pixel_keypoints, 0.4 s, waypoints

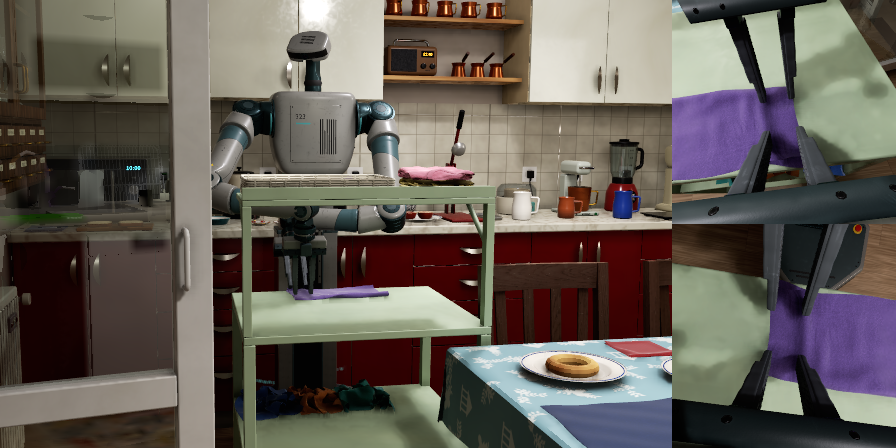R -101 201 2309, -4 96 28, 98 -2 20, 36. L -122 190 2391, 13 82 -56, -98 2 -20, 36. Base. Camera 1301, 1 -99 -12

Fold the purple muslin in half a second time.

R467548501457603501475603501 L457545501452593500470592500 B500500500
